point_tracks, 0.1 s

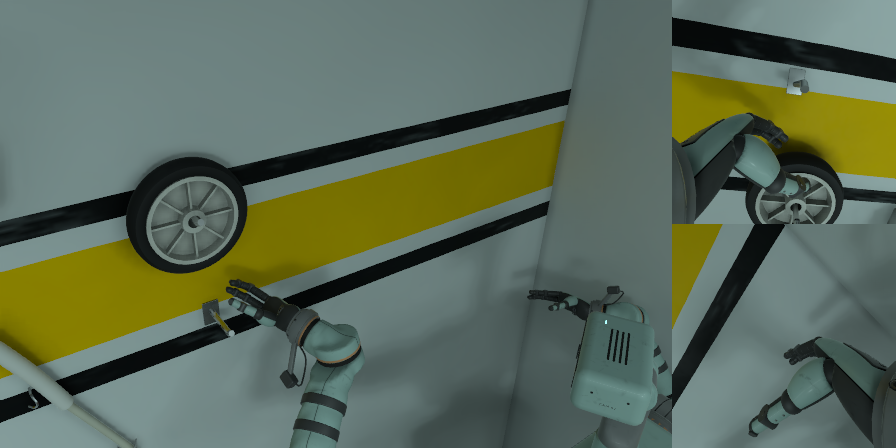R 522 195 1473, -98 -1 -17, -17 -23 96, 81, tips 13 -10 103, 18 89 104, 3 90 105. L -173 122 988, -86 -42 -29, 21 24 -95, 55, tips 13 -6 105, 18 -73 106, 4 -73 105. Camera 2251, 0 -88 -47
0: (584.2, 299.3, 1.494)
1: (551.5, 307.2, 1.425)
2: (531.4, 293.0, 1.521)
3: (0.013, -0.010, 0.103)
4: (0.018, 0.089, 0.104)
5: (0.003, 0.090, 0.105)
10: (295.4, 320.5, 1.023)
11: (234.1, 302.7, 0.952)
12: (232.4, 286.9, 1.023)
13: (0.013, -0.006, 0.105)
14: (0.018, -0.073, 0.106)
15: (0.004, -0.073, 0.105)

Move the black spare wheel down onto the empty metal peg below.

0: (584.1, 299.3, 1.494)
1: (551.4, 307.2, 1.425)
2: (531.3, 292.9, 1.521)
10: (288.0, 313.0, 1.037)
11: (227.7, 295.6, 0.964)
12: (225.6, 280.0, 1.035)
15: (0.004, -0.074, 0.105)
